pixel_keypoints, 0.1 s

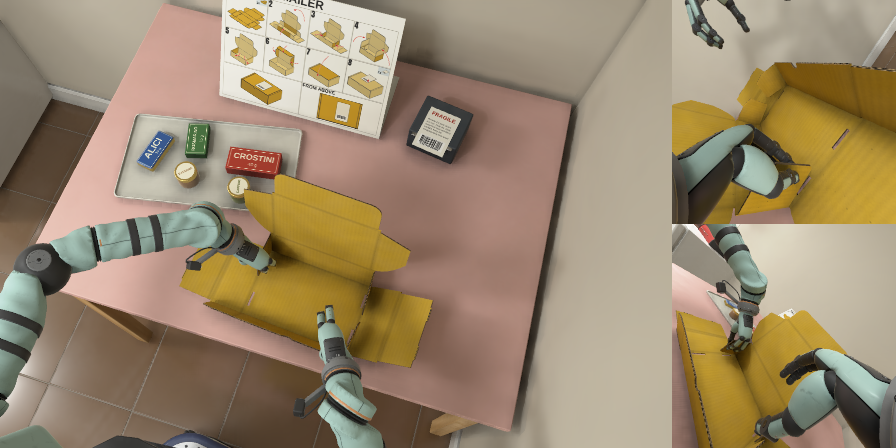R -16 204 1125, -5 5 100, -13 -99 4, 56, tips 13 5 105, 18 74 105, 3 73 105. L -163 92 1319, 5 26 96, -93 -35 14, 0, tips 13 -32 103, 18 -41 104, 2 -41 104. Base. Camera 2080, 0 -38 -93

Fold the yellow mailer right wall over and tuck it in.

R493677500493695500488630500t500500500i500500500m500501500 L414547505420563504428567504t504470482i498519489m503511494 B500500500
